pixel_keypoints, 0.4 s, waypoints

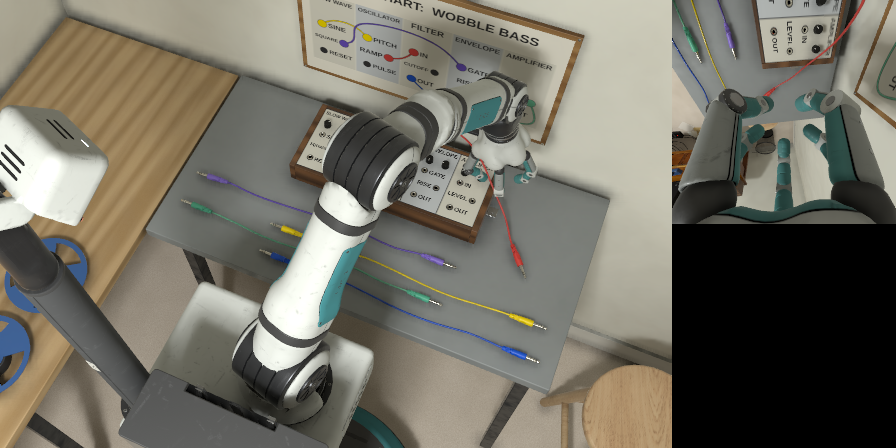R 318 -101 1511, 18 43 88, 97 -22 -9, 52, tips 0 -33 147, 33 -10 147, 20 28 147, -20 28 147, -33 -11 147. Base. Camera 2347, -3 -48 -88

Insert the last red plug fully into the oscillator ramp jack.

R667384504655453494677424507t500505499i492502498m495494498r505493498l509503498 B500500500
